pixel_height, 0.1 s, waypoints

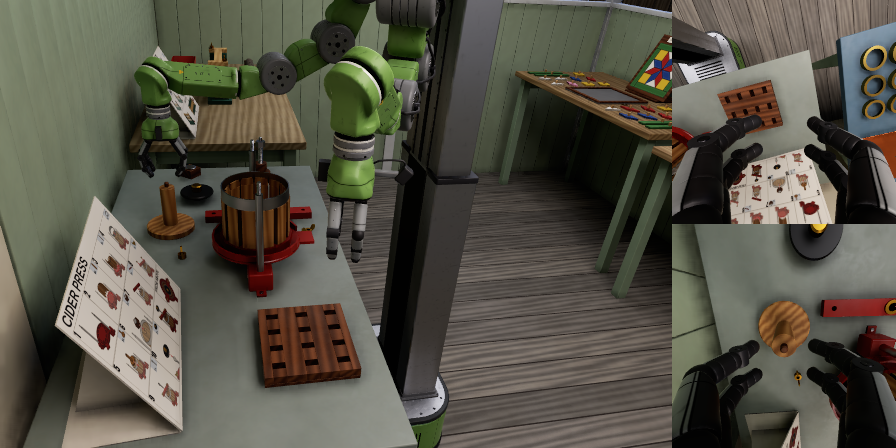R -436 579 1312, 0 100 0, 98 0 20, 53, tips 19 -35 147, 18 35 146, -18 35 147, -18 -35 147. L 39 422 711, -1 100 0, -8 0 -100, 50, tips 18 33 147, 18 -33 147, -18 -33 147, -18 33 146. Base. Camera 765, 3 48 88, 100 -6 0

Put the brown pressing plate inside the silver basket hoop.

R165182145498500501499t500500500i500500500m500500500r500500500 L345241343500500500499t500500500i500500500m500500500r500500500 B501500500
